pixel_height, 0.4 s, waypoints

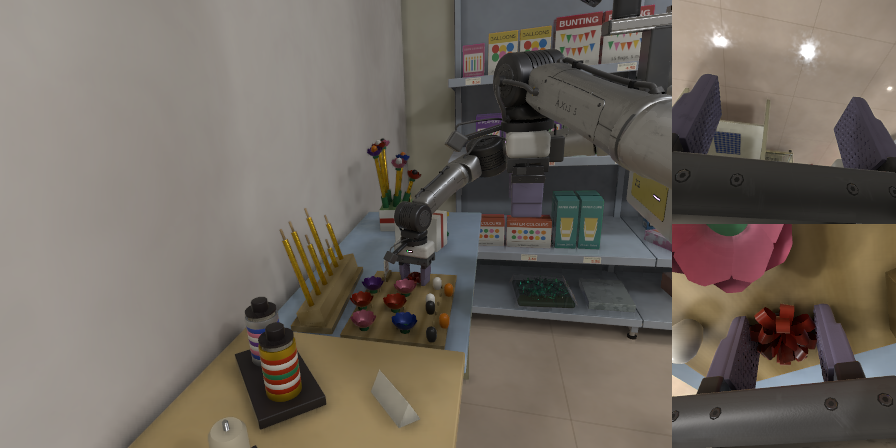R 169 503 1046, 0 100 0, -82 0 57, 47. L 268 184 621, 0 100 0, 34 0 94, 94. Base. Camera 525, -3 30 95, 100 9 0

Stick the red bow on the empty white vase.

R414276024499500500499 L523198341 B500500500
